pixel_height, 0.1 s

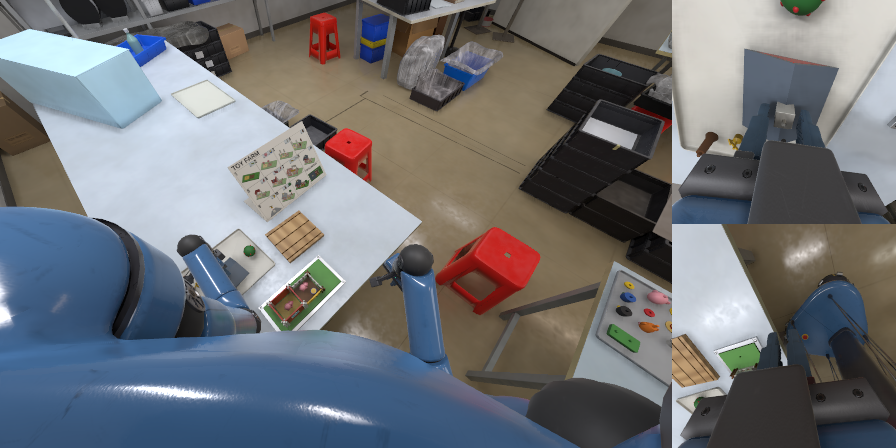R 183 712 232, -1 99 12, 55 11 -83, 12. L -449 853 309, 0 100 0, 82 0 -58, 36. Base. Camera 921, 0 85 53, 100 0 0

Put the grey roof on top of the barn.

R392278209 L222271062500500500500 B500500500
